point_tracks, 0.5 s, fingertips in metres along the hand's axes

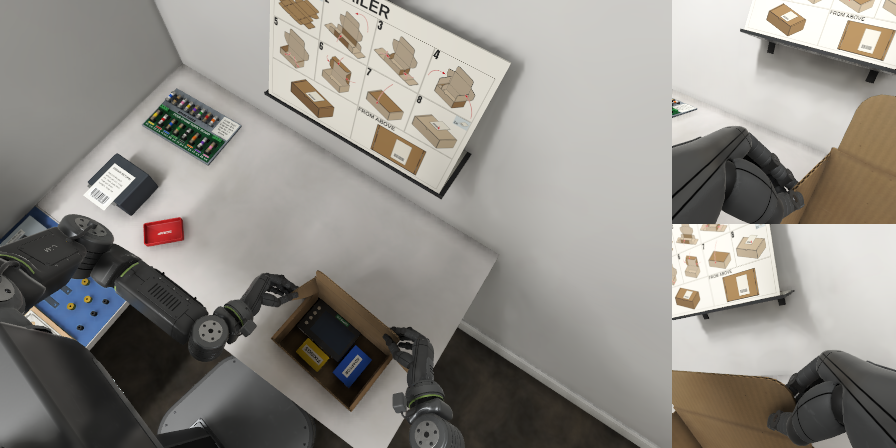R 103 212 839, -62 -28 73, 62 -75 24, 0, tips 13 35 104, 18 44 105, 2 44 105, -10 43 102, -23 41 92. L -91 141 935, 83 14 55, 8 93 -35, 0, tips 15 -30 103, 17 -42 105, 4 -40 104, -10 -37 101, -23 -40 92. Base. Camera 1112, 0 -37 -93
0: (439.4, 367.0, 0.751)
1: (385.9, 338.8, 0.836)
2: (392.1, 330.3, 0.841)
3 thumb: (0.013, 0.035, 0.104)
4 index: (0.018, 0.044, 0.105)
5 middle: (0.002, 0.044, 0.105)
6 ring: (-0.010, 0.043, 0.102)
7 little: (-0.023, 0.041, 0.092)
10: (238.5, 286.2, 0.870)
11: (292.3, 294.1, 0.932)
12: (291.9, 284.8, 0.939)
13 thumb: (0.015, -0.030, 0.103)
14 index: (0.017, -0.042, 0.105)
15 middle: (0.004, -0.040, 0.104)
16 ring: (-0.010, -0.037, 0.101)
17 little: (-0.023, -0.040, 0.092)
base: (0.000, 0.000, 0.000)

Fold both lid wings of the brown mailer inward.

0: (438.8, 367.2, 0.752)
1: (385.3, 339.1, 0.837)
2: (391.5, 330.5, 0.842)
3 thumb: (0.016, 0.064, 0.088)
4 index: (0.017, 0.029, 0.097)
5 middle: (0.004, 0.035, 0.100)
6 ring: (-0.010, 0.039, 0.100)
10: (248.0, 307.1, 0.855)
11: (301.6, 305.0, 0.924)
12: (299.5, 295.8, 0.931)
13 thumb: (0.012, -0.057, 0.090)
14 index: (0.016, -0.024, 0.096)
15 middle: (0.004, -0.034, 0.101)
16 ring: (-0.010, -0.036, 0.101)
